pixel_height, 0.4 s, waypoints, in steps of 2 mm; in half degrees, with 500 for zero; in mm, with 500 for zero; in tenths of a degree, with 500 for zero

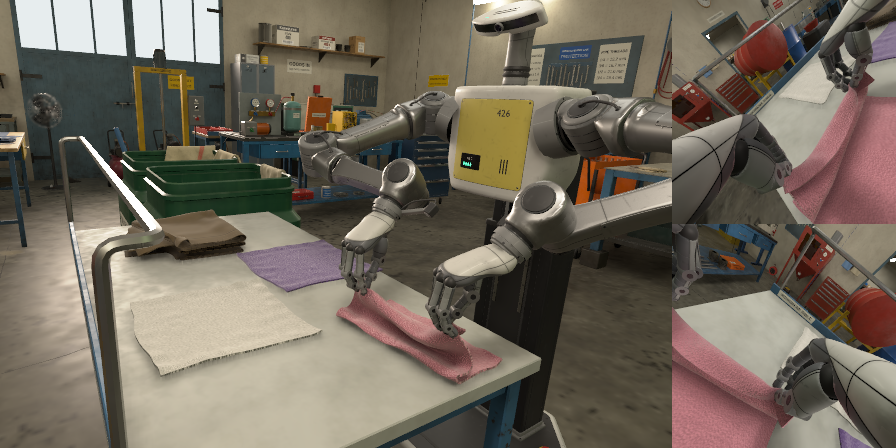R 75 356 839, 0 100 0, -78 0 -62, 0, tips 18 49 132, 27 64 136, 7 63 135, -11 56 131. L 202 341 658, -9 100 -1, 98 9 16, 0, tips 20 -55 129, 18 -62 135, 5 -59 134, -11 -56 131. Base. Camera 1236, 1 26 96, 100 -4 0

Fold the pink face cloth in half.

R368284439499500500500t503528484i495479491m499488494r500500500 L453323446500499500500t502479488i504522490m500508496r500499500 B500500500
